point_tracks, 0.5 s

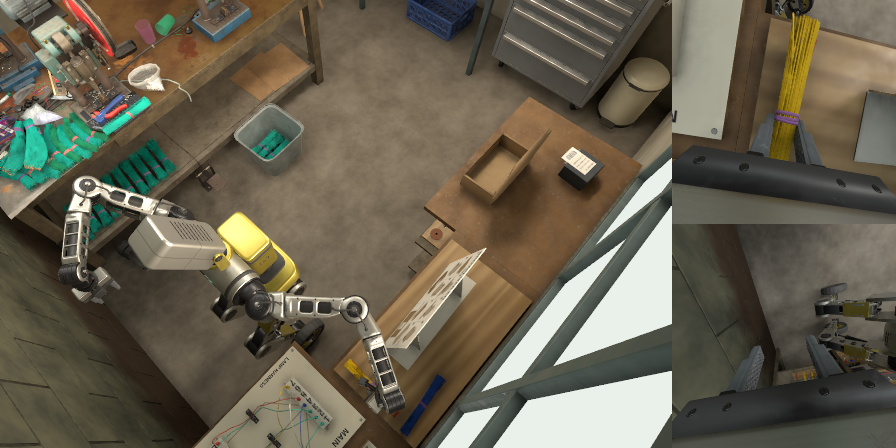R -780 237 1561, 5 41 91, 70 -66 26, 60. L 129 563 1551, -19 18 96, 71 -65 26, 27. Base. Camera 1697, -5 -42 -91
0: (88.0, 281.8, 1.452)
1: (97.4, 300.5, 1.550)
2: (116.8, 284.1, 1.571)
10: (383.3, 394.9, 1.435)
11: (377.7, 383.3, 1.557)
12: (368.2, 393.7, 1.544)
base: (0.000, 0.000, 0.000)

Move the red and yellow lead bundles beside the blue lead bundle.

0: (88.0, 281.7, 1.452)
1: (97.3, 300.4, 1.550)
2: (116.7, 284.0, 1.571)
10: (388.3, 397.9, 1.399)
11: (390.4, 390.3, 1.517)
12: (379.6, 392.8, 1.516)
